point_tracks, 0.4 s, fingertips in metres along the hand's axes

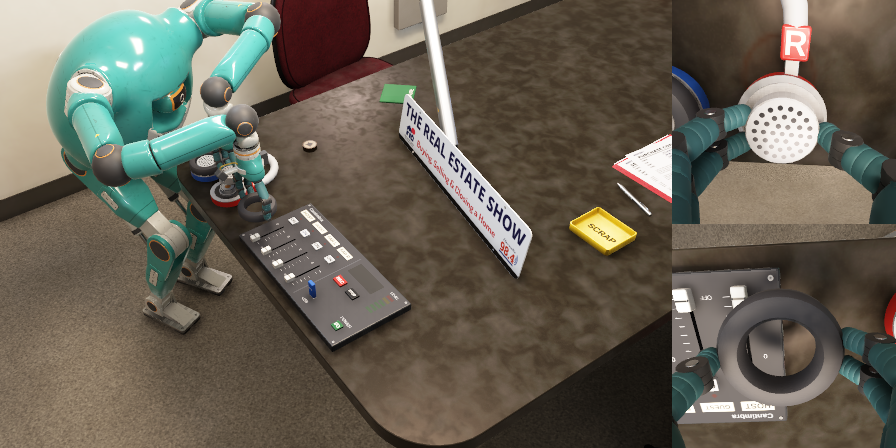R -191 -50 1779, 6 74 66, -55 -53 65, 85, tips 0 -55 145, 12 47 146, -12 47 146. L -268 -133 1894, 5 74 67, 54 54 -64, 45, tips 0 31 145, 12 -31 147, -12 -31 146. Base. Camera 1215, -5 -75 -66
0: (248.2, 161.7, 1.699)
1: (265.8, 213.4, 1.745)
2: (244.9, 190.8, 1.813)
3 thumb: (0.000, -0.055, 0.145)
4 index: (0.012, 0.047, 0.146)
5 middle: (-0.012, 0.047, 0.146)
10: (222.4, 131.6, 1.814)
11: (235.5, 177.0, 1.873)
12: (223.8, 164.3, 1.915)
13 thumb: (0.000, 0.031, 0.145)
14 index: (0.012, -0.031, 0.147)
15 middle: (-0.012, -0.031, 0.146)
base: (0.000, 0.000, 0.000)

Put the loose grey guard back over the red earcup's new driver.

0: (248.3, 161.7, 1.700)
1: (264.3, 211.8, 1.750)
2: (246.4, 192.4, 1.808)
3 thumb: (0.000, -0.004, 0.134)
4 index: (0.012, 0.007, 0.138)
5 middle: (-0.012, 0.008, 0.138)
10: (217.8, 138.4, 1.819)
11: (229.5, 182.1, 1.882)
12: (220.6, 172.3, 1.915)
13 thumb: (0.000, 0.012, 0.139)
14 index: (0.012, -0.015, 0.143)
15 middle: (-0.012, -0.016, 0.143)
